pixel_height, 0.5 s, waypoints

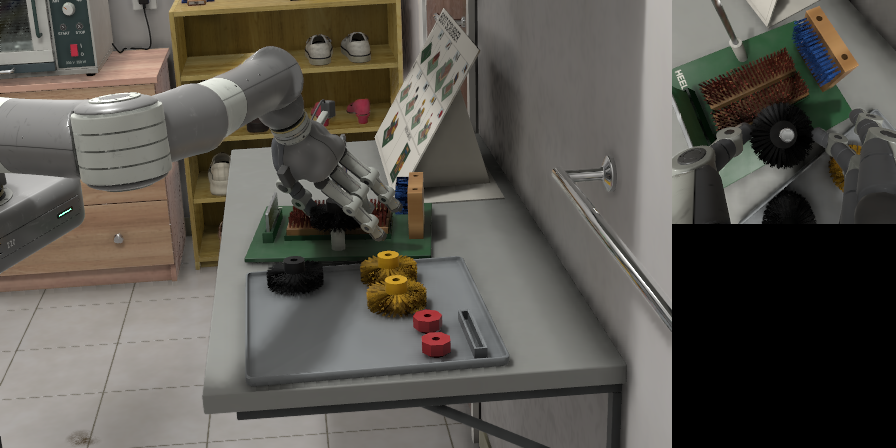R -33 608 1702, 31 86 40, 82 -3 -58, 79, tips 0 -54 176, 30 94 177, 0 48 178, -30 95 176. Camera 690, -2 35 94, 100 5 0

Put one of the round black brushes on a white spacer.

R335209081500500500507t500496501i500500500m500504500r500500500
